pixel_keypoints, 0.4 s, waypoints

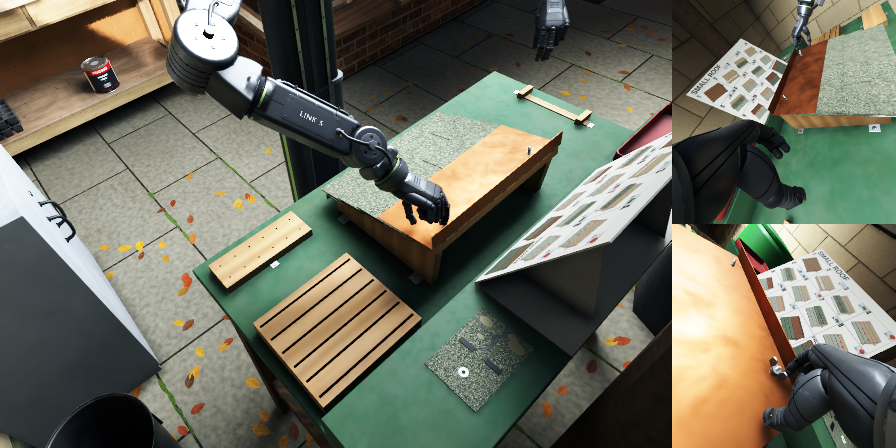R 175 -8 857, 20 74 64, 95 2 -32, 28, tips 13 13 104, 13 70 105, 5 36 62, -8 34 55, -18 33 50. L 489 -420 1080, 8 64 76, 8 -77 64, 45, tips 12 -10 105, 20 -68 105, 5 -68 105, -8 -34 55, -17 -33 50. Base. Camera 1625, -8 -64 -76

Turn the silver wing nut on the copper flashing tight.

R579406525573481522595482525t500501500i500492500m500500499r500500499l500500500 L714164499697231497702250502t500499500i500501500m500500500r500500500l500500500 B500500500
